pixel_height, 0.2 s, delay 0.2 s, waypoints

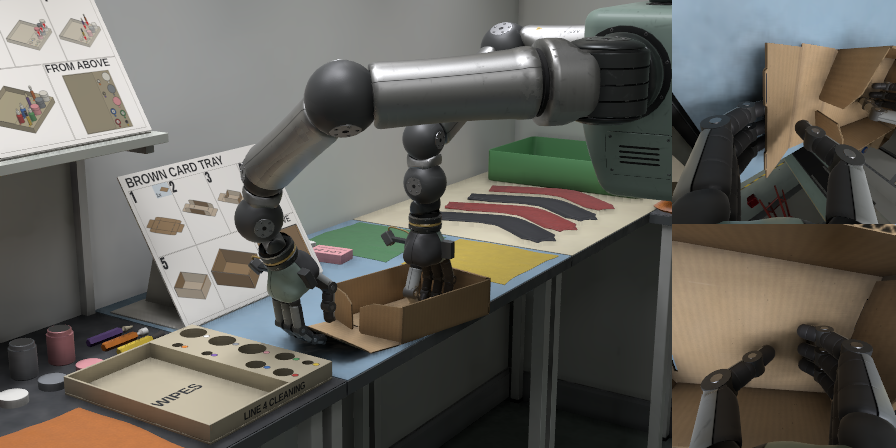R 157 628 1839, 1 100 3, 59 -3 81, 25, tips 0 -19 142, 23 24 145, 0 23 145, -23 24 145. L -35 600 1672, 38 86 32, 65 -50 57, 26, tips 0 22 145, 23 -22 147, 0 -21 147, -23 -21 147. Base. Camera 646, 0 25 97, 100 1 0

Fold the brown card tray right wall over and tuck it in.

R425309010499499500513t500491503i500503502m500504502r500504501 L321316056500500500501t500501500i500500500m500500500r500500500 B500500500
